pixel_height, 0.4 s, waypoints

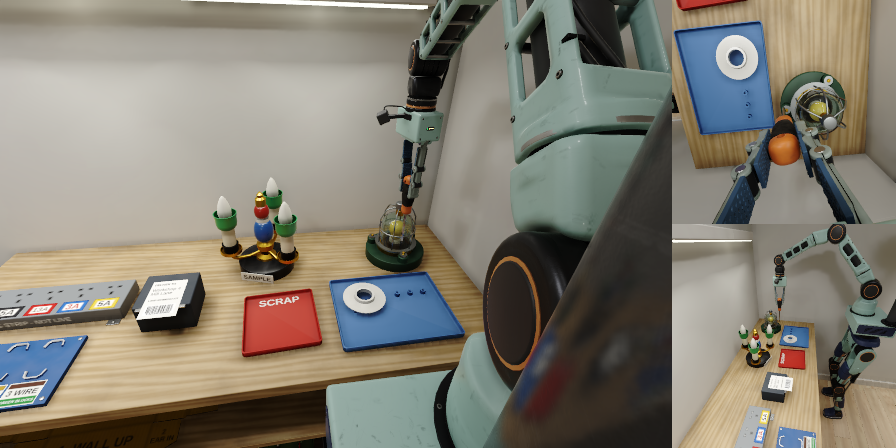R 187 314 717, 1 100 1, -32 0 95, 31. Base. Camera 580, 1 51 86, 100 -2 0

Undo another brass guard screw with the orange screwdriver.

R400184266501578501469 B500500500
